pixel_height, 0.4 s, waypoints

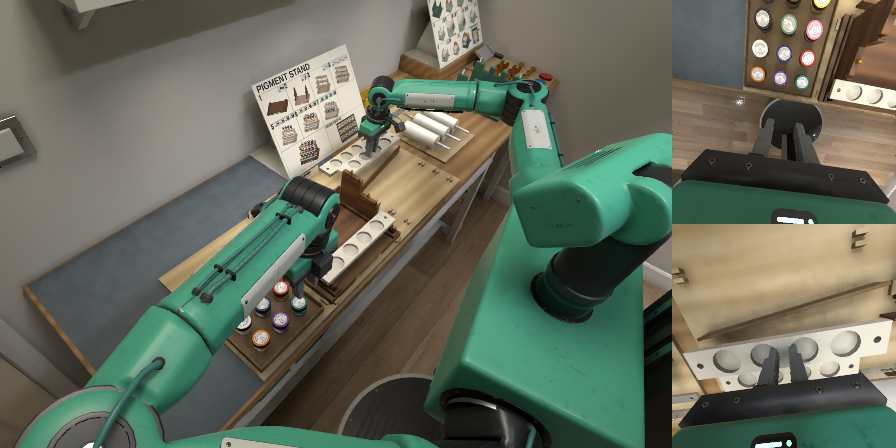R 173 763 1014, 0 100 1, -64 0 -77, 15. L -8 614 401, 0 100 0, 64 0 77, 30. Camera 832, 6 74 67, 100 -8 0

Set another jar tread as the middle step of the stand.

R372132157500500500485 L304284218500500500500
